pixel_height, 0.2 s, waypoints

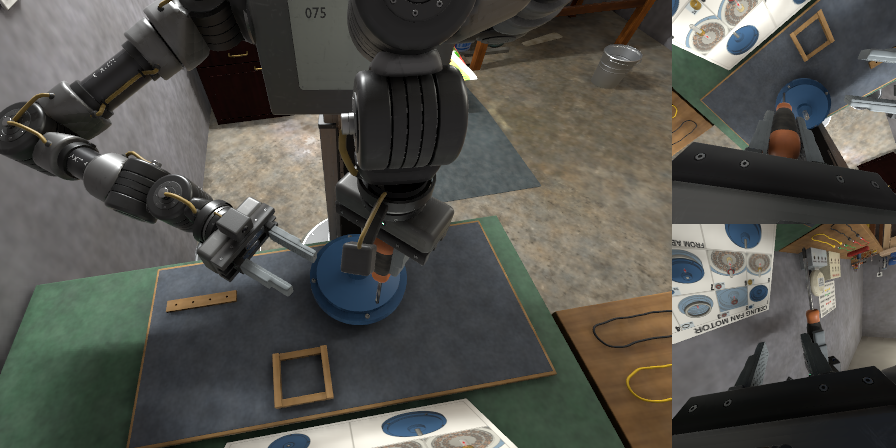R -69 397 211, 85 6 -52, 52 0 86, 46. L 47 368 211, 1 100 1, -78 0 63, 29. Base. Camera 672, -3 81 58, 100 4 0

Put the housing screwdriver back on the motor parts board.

R322252275500500500500 L380261309499487500471 B500500500
